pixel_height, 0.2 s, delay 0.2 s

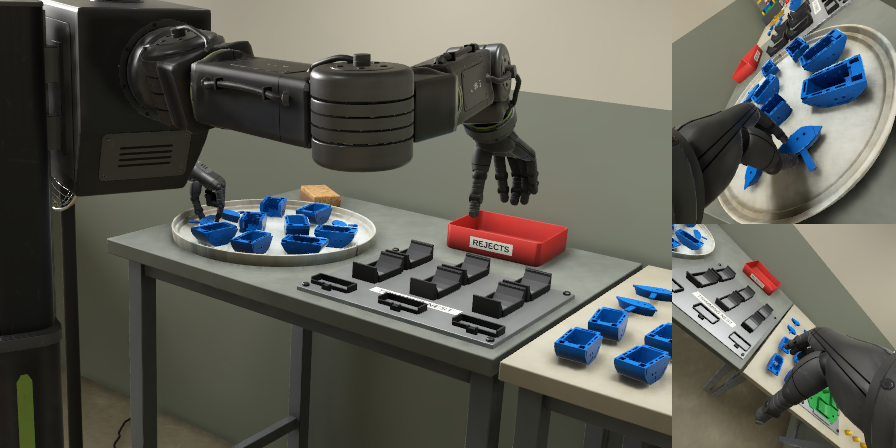R 217 301 1200, 0 100 0, 58 0 81, 81, tips 13 -10 103, 18 89 104, 3 90 105, -11 90 102, -24 88 86. L -236 527 1877, 5 100 -1, -99 5 15, 7, tips 13 -26 105, 13 -54 105, 5 -36 58, -8 -34 52, -17 -33 47. Base. Camera 553, 1 27 96, 100 -4 0

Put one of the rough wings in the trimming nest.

R491202252500500500500t500500500 L221200071500500500493t501491498i501509498m500500496r500500497l500500498 B500500500
